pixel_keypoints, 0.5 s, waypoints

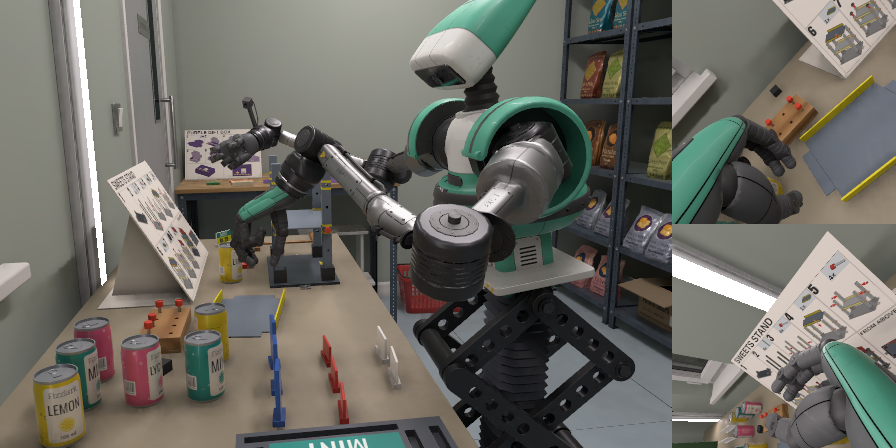R -275 -186 1477, 4 20 -98, -90 44 5, 20, tips 15 30 124, 24 65 125, 6 64 125, -10 40 66, -21 39 60. L -127 60 1035, 1 98 21, 99 2 -14, 22, tips 15 -28 125, 23 -65 125, 6 -65 125, -10 -40 66, -21 -39 59. Base. Camera 1229, -2 -98 -20

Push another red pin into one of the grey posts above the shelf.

R397382501399381501383392501t499500500m500500500r500500499l500499499 L425448501438549501417548500t500500500i501500500m500500500r500500500l500500500 B524517512
